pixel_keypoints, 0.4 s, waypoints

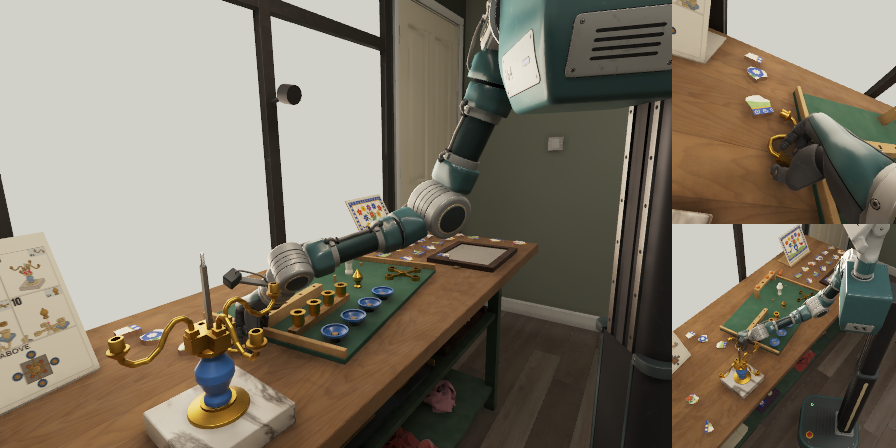R -190 251 763, -18 98 8, -59 -17 79, 15, tips 15 26 124, 15 68 126, 6 44 75, -10 40 66, -21 39 59. Base. Camera 399, -4 -98 -19

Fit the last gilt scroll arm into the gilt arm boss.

R417597500410684508405677493t499507500i500490500m500500500r500500500l500500499 B500500500
